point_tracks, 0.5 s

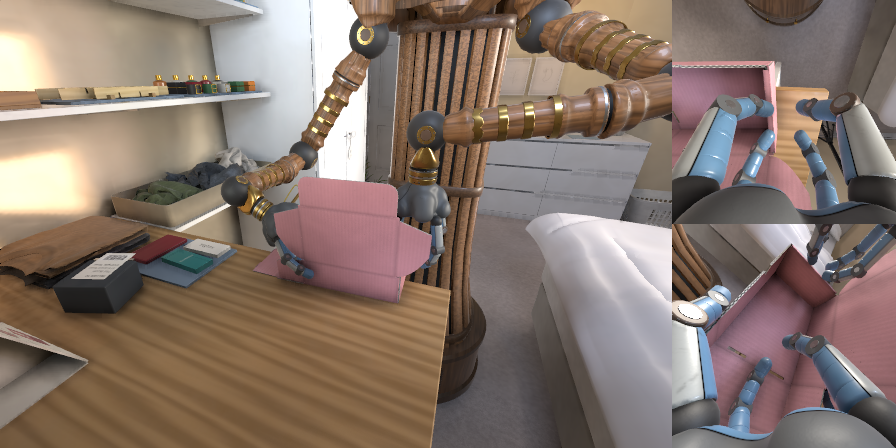R -36 76 821, 81 58 -4, -37 47 -80, 171, tips 0 -103 179, 10 0 179, 0 88 179, -41 0 175. L 186 72 741, 1 91 42, 91 -19 38, 50, tips 0 37 178, 33 0 177, 0 -33 177, -36 1 178. Base. Camera 1235, -1 -91 -42
0: (284.7, 225.3, 0.826)
1: (334.8, 233.7, 0.898)
2: (305.2, 273.2, 0.744)
3: (0.000, -0.103, 0.179)
4: (0.010, 0.000, 0.179)
5: (0.000, 0.088, 0.179)
6: (-0.041, 0.000, 0.175)
10: (418.1, 206.3, 0.690)
11: (424.6, 249.7, 0.754)
12: (400.8, 256.4, 0.728)
13: (0.000, 0.037, 0.178)
14: (0.033, 0.000, 0.177)
15: (0.000, -0.033, 0.177)
16: (-0.036, 0.001, 0.178)
base: (0.000, 0.000, 0.000)

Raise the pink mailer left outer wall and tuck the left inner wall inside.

0: (285.1, 227.8, 0.828)
1: (335.3, 235.0, 0.898)
2: (306.3, 275.2, 0.747)
3: (0.000, -0.102, 0.179)
6: (-0.055, 0.000, 0.178)
10: (418.6, 203.6, 0.693)
11: (426.7, 246.7, 0.759)
12: (399.9, 254.0, 0.729)
14: (0.042, 0.000, 0.180)
15: (0.000, -0.042, 0.180)
16: (-0.037, 0.000, 0.179)
